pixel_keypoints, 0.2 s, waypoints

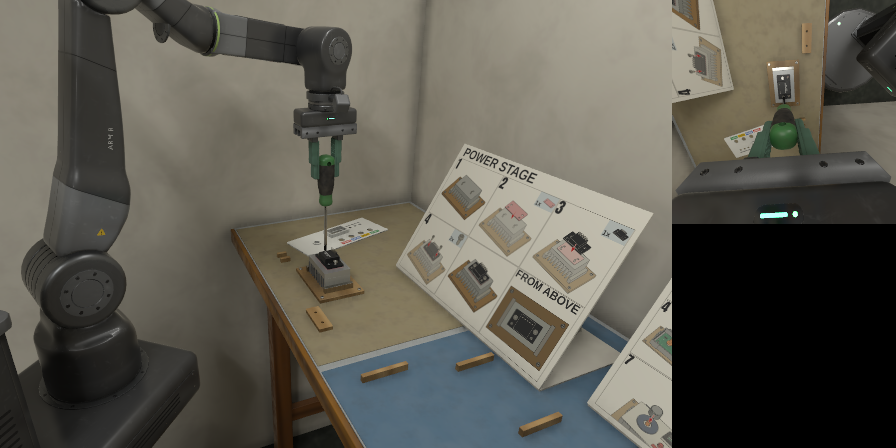R -21 -103 951, -1 92 40, -91 16 -39, 31. Camera 518, 1 -92 -40

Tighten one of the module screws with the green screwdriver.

R487327499494417504480423494
